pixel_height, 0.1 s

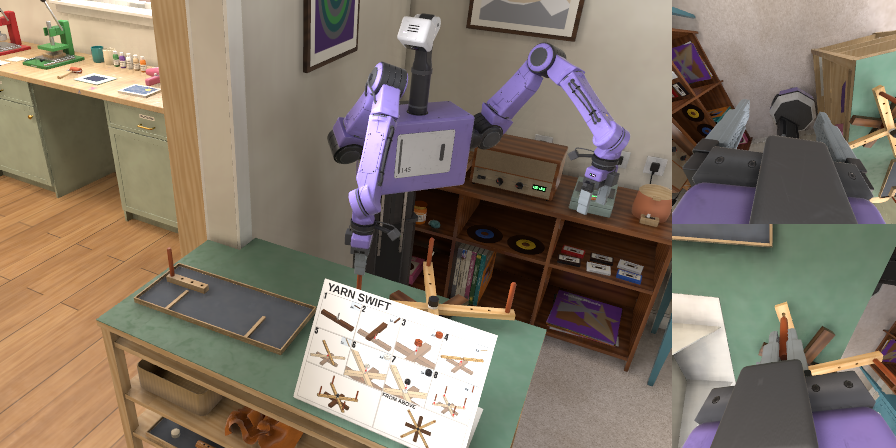R 97 900 1327, 0 100 1, 19 0 98, 13. L 780 773 1504, 0 100 0, -78 0 -63, 94. Base. Camera 1075, 2 50 87, 100 -3 0

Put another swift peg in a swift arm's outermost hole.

R360272159500500499487 L591204302 B500500500
